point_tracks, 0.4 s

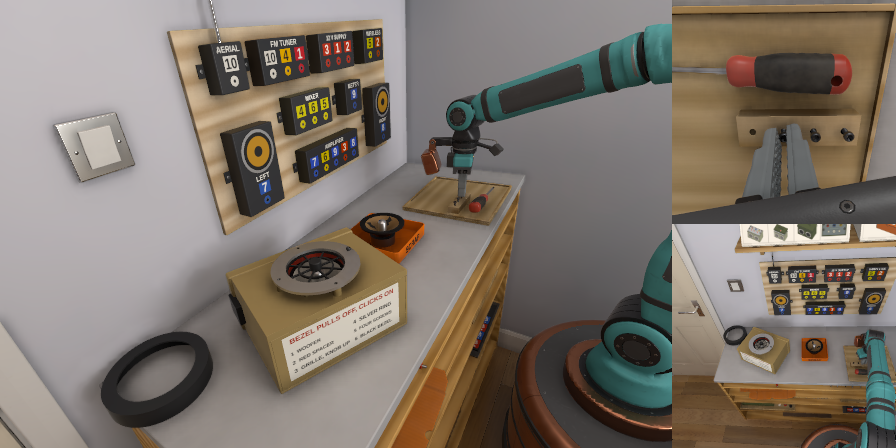R 369 -96 1047, 10 88 46, -38 46 -80, 7. Camera 1301, -10 -88 -46
0: (463.4, 150.5, 0.991)
1: (461.3, 188.6, 1.057)
2: (460.4, 192.2, 1.036)

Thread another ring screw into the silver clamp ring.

0: (462.9, 137.1, 0.967)
1: (460.4, 177.4, 1.031)
2: (460.1, 179.9, 1.014)
